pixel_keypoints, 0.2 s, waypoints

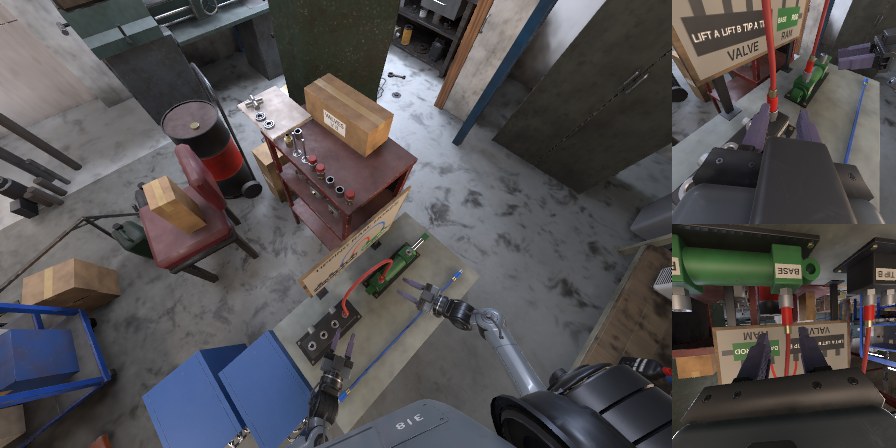R 254 237 846, -76 -29 59, -52 81 -27, 40. L 33 385 777, 33 -68 66, 93 34 -11, 40. Base. Camera 1028, 0 -43 -90

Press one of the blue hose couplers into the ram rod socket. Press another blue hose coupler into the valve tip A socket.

R613608483581580498577603504 L500739450519689479503677479 B500500501
